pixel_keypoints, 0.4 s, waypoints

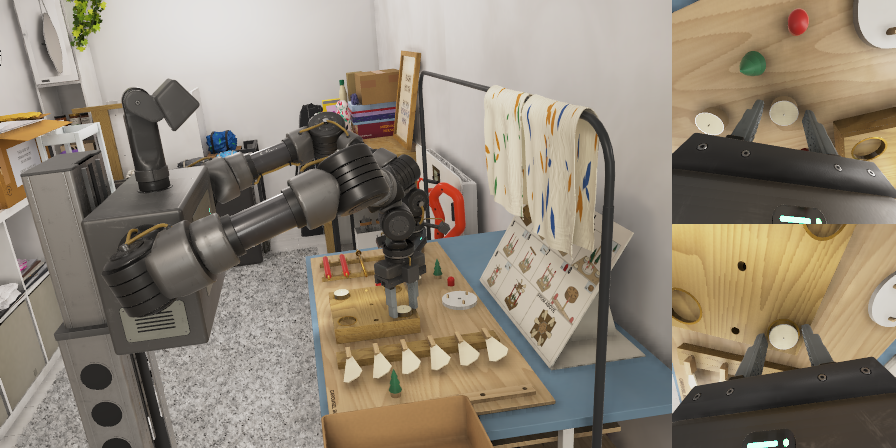R 151 187 1281, 11 94 33, 81 -27 51, 49. L 207 137 1506, 11 94 32, -42 34 -84, 55. Base. Camera 1407, -11 -94 -32

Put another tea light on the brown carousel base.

R562550500553632499578614501 L574512500573583506580569494 B500500500
